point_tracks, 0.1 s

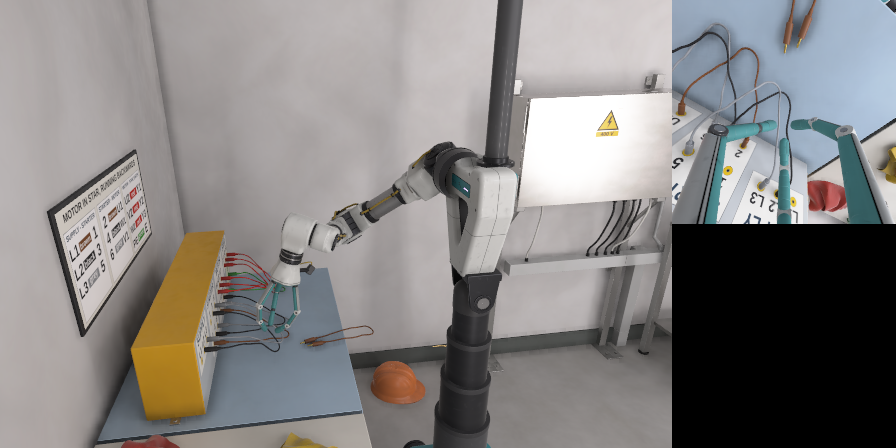R -177 280 1244, -28 91 29, 18 35 -92, 25, tips 0 -19 199, 16 9 199, -16 10 199. Base. Camera 1675, -3 -93 -36
0: (281.1, 286.9, 1.209)
1: (269.9, 320.7, 1.265)
2: (270.7, 329.8, 1.223)
3: (0.000, -0.019, 0.199)
4: (0.016, 0.009, 0.199)
5: (-0.016, 0.010, 0.199)
base: (0.000, 0.000, 0.000)

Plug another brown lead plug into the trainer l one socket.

0: (297.0, 288.7, 1.244)
1: (291.0, 322.4, 1.303)
2: (293.4, 331.2, 1.261)
